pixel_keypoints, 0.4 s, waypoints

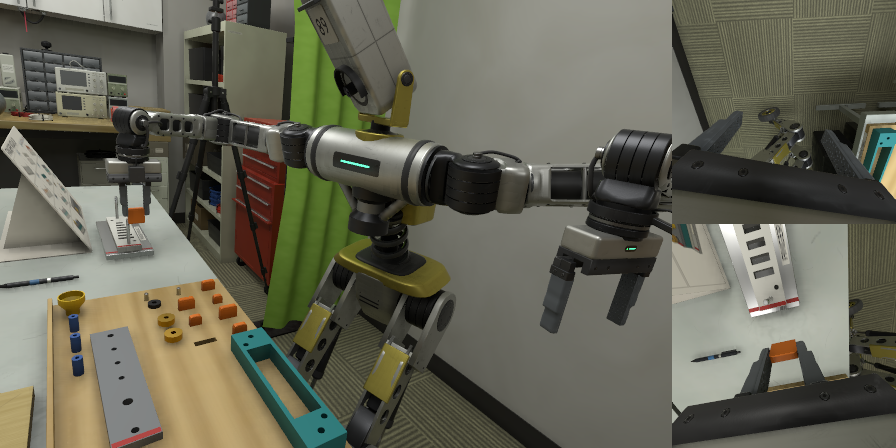R -480 -33 943, -11 95 29, 82 -8 56, 35. L 326 122 514, -11 95 30, -94 0 -34, 110. Base. Camera 441, 11 -95 -30

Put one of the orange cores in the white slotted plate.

R288397569281467571300465563 L776509500 B500500500
